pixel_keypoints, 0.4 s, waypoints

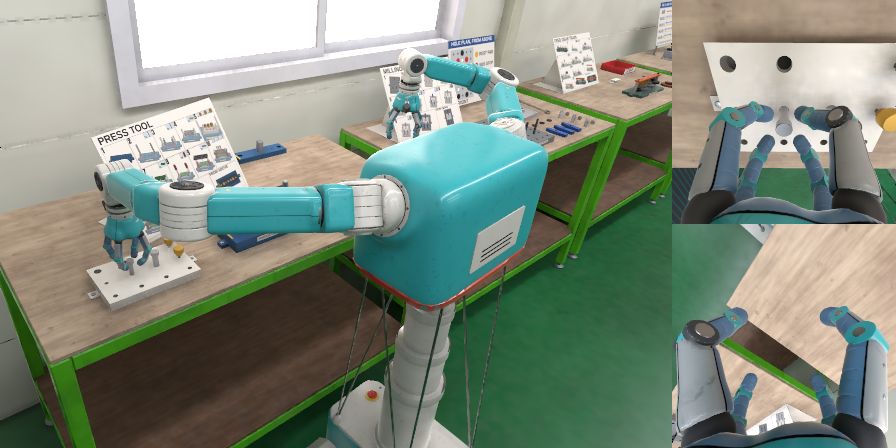R 208 -285 1599, -6 85 53, -59 -46 67, 94, tips 0 -53 123, 53 0 123, 0 54 123, -54 0 123. L -480 83 1200, -7 85 53, 7 -52 85, 33, tips 0 23 123, 23 0 123, 0 -23 123, -23 0 123. Base. Camera 801, 7 -85 -53

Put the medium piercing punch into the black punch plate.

R571305500577370502554354498t500500500i500500500m500500500r500500500 L287486500298544496291560505t500493500i494500500m500508500r509500500 B500500500
